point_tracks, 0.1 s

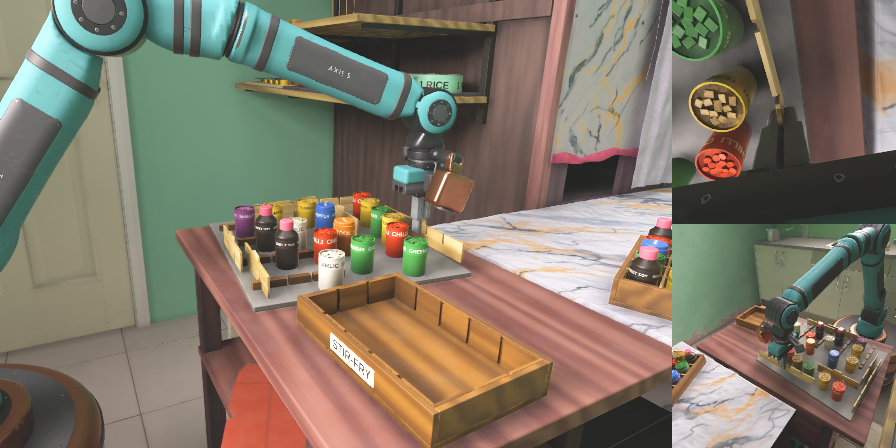R 166 4 963, -2 95 31, 90 -11 42, 3. Camera 347, 2 -95 -31
0: (423.3, 165.2, 0.927)
1: (413.9, 225.6, 0.959)
2: (423.4, 224.3, 0.968)

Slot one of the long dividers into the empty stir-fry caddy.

0: (425.8, 140.8, 0.894)
1: (416.5, 204.1, 0.926)
2: (425.2, 203.1, 0.935)
